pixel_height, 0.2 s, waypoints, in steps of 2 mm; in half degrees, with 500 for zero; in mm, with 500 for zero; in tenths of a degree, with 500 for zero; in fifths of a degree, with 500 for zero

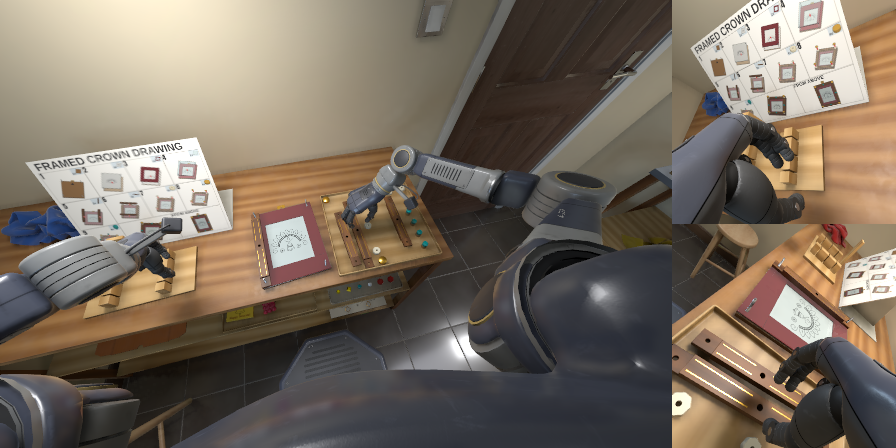R 75 594 391, 0 100 0, -96 0 -27, 37, tips 15 21 124, 24 73 125, 6 73 125, -10 41 66, -21 39 60. L -378 466 191, 0 100 0, 68 0 -73, 35, tips 15 -22 124, 24 -71 125, 7 -72 125, -10 -40 66, -21 -39 60. Base. Head -13 57. Camera 1467, 0 84 54, 100 0 0

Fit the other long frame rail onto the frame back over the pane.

R359221433500500500500t500500500i500500500r500500500l500500500 L164264500500500500501t500500500i500500500m500499500l500500499 B500500500 E500500
